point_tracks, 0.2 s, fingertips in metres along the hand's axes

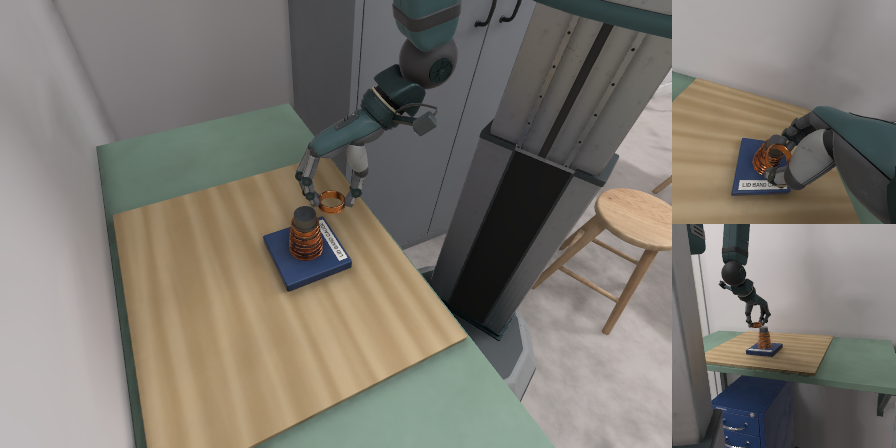R -6 -41 607, -7 86 51, -100 -6 -4, 37, tips 15 21 124, 22 73 125, 4 73 125. Base. Camera 560, 2 -68 -73
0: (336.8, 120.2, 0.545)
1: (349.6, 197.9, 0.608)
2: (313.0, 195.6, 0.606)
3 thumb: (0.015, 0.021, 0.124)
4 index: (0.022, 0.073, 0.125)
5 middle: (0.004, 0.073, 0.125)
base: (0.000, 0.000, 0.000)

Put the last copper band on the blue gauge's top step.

0: (314.1, 119.6, 0.535)
1: (324.6, 197.4, 0.600)
2: (297.0, 196.0, 0.598)
3 thumb: (0.017, 0.026, 0.123)
4 index: (0.021, 0.069, 0.125)
5 middle: (0.004, 0.072, 0.125)
